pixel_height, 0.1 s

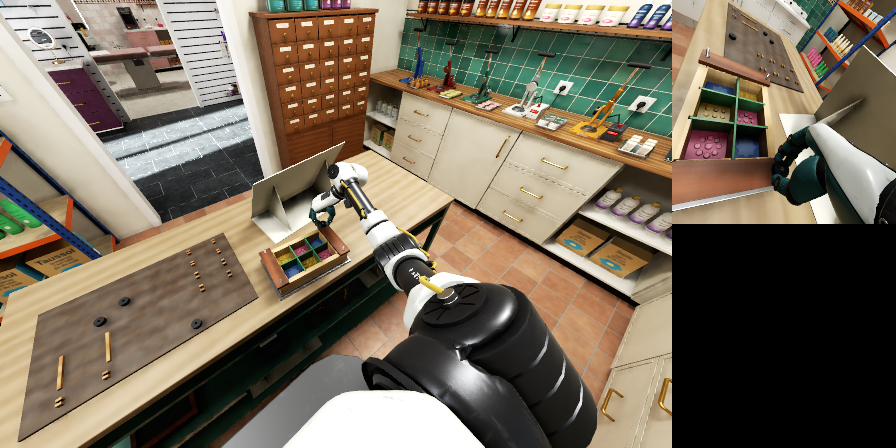R -47 604 587, 0 100 0, -100 0 -1, 17, tips 15 31 124, 25 61 125, 6 65 125, -10 41 58, -21 40 52. Base. Head -40 46. Camera 693, 0 72 69, 100 0 0

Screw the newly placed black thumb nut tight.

R322222089500520500485t503526490i497487496m500486494r500500500l500500500 B500500500
